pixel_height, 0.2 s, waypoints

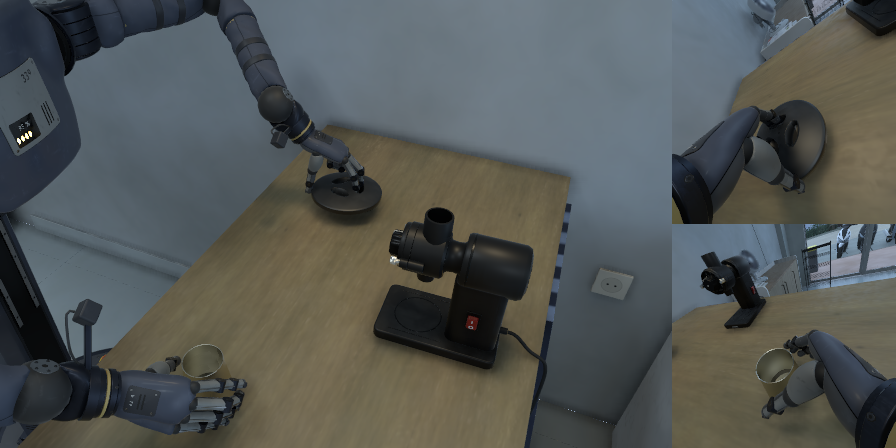R -181 661 488, 33 62 72, 91 0 -41, 96, tips 15 -9 124, 21 103 125, 4 103 125, -12 104 122, -28 102 103. L 4 670 987, 8 100 -1, -99 8 7, 88, tips 14 8 124, 23 -94 126, 5 -96 126, -10 -42 56, -22 -42 51. Base. Camera 717, 1 61 79, 100 -1 0

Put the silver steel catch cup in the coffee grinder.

R203374057500500500499t500500500i500501500m500500500l500500500 L332187048500500500485t500479503i501513501m499508500r500500500l501500500
